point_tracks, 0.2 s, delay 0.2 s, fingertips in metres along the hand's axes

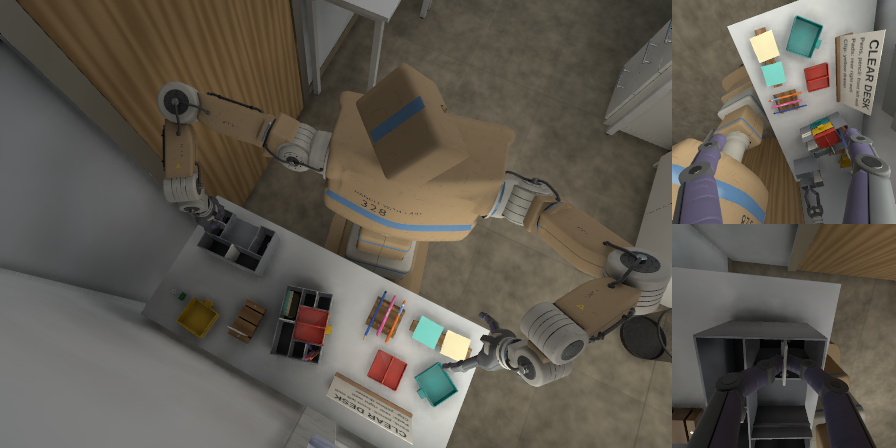R -379 -8 1267, 1 26 96, 41 -88 24, 0, tips 0 -6 145, 0 7 146. L 296 267 893, -23 14 96, -65 71 -26, 126, tips 0 75 146, 0 -74 147. Base. Camera 1316, 0 -30 -95
0: (205.0, 209.3, 1.151)
1: (215.9, 223.1, 1.264)
2: (218.9, 217.7, 1.269)
3 thumb: (0.000, -0.006, 0.145)
4 index: (0.000, 0.007, 0.146)
10: (498.4, 349.2, 0.778)
11: (446.5, 366.3, 0.874)
12: (482.6, 315.3, 0.912)
13 thumb: (0.000, 0.075, 0.146)
14 index: (0.000, -0.074, 0.147)
base: (0.000, 0.000, 0.000)

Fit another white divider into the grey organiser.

0: (205.0, 209.4, 1.151)
1: (215.3, 224.1, 1.263)
2: (219.3, 216.9, 1.270)
3 thumb: (0.000, -0.012, 0.145)
4 index: (0.000, 0.013, 0.147)
10: (498.4, 349.2, 0.778)
11: (446.5, 366.3, 0.874)
12: (482.6, 315.4, 0.912)
